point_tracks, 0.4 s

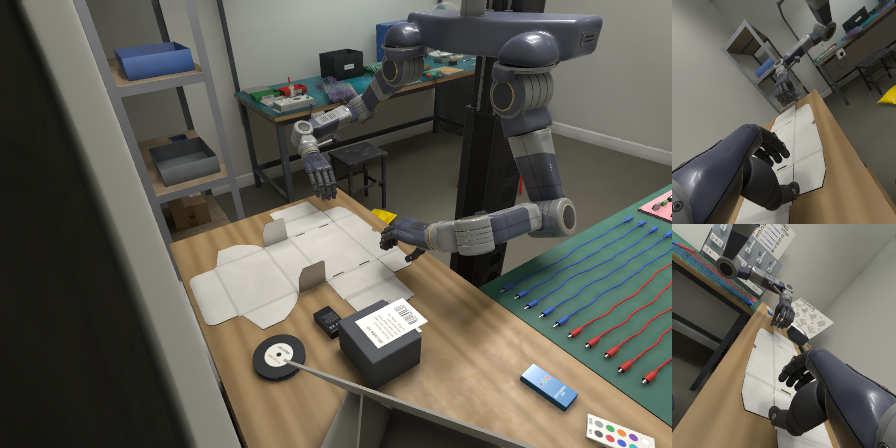R -21 -90 1224, 21 97 15, 29 8 -95, 37, tips 15 21 124, 21 73 125, 4 73 125, -12 73 122, -28 75 109. L 160 64 960, -22 61 76, 62 69 -37, 36, tips 15 -22 125, 21 -72 126, 4 -73 125, -12 -73 122, -27 -75 109. Base. Camera 637, -7 -84 -54
0: (319.9, 155.7, 1.207)
1: (325.8, 193.8, 1.251)
2: (330.8, 194.1, 1.197)
3: (0.015, 0.021, 0.124)
4: (0.021, 0.073, 0.125)
5: (0.004, 0.073, 0.125)
6: (-0.012, 0.073, 0.122)
7: (-0.028, 0.075, 0.109)
10: (419.2, 218.6, 0.869)
11: (408.4, 257.3, 0.950)
12: (392.7, 240.9, 0.971)
13: (0.015, -0.022, 0.125)
14: (0.021, -0.072, 0.126)
15: (0.004, -0.073, 0.125)
16: (-0.012, -0.073, 0.122)
17: (-0.027, -0.075, 0.109)
base: (0.000, 0.000, 0.000)

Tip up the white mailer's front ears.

0: (319.2, 156.3, 1.207)
1: (325.3, 194.4, 1.252)
2: (330.2, 194.6, 1.197)
3: (0.015, 0.022, 0.124)
10: (418.2, 219.7, 0.869)
11: (407.9, 258.1, 0.950)
12: (392.3, 241.8, 0.971)
14: (0.021, -0.073, 0.125)
